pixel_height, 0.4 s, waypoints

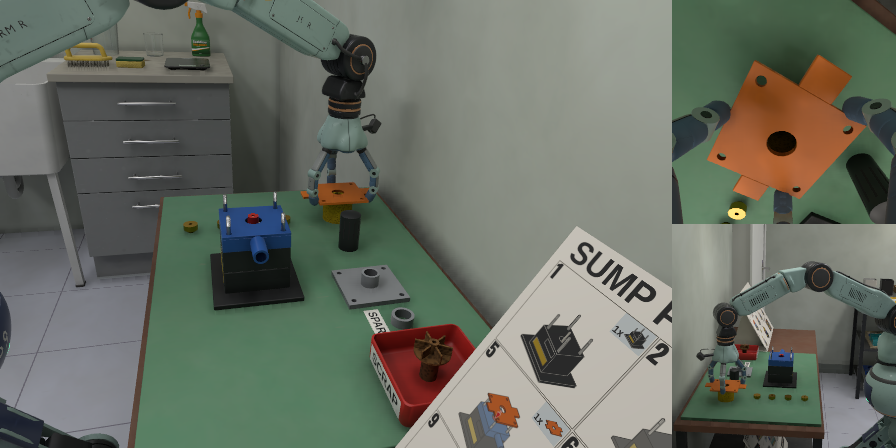R 26 364 880, 0 100 1, 26 1 -97, 102, tips 0 -55 147, 53 29 147, -54 30 147. Base. Camera 435, 3 45 90, 100 -6 0

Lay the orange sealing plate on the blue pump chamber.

R327168130500500500485t500510500i481493500m519493500
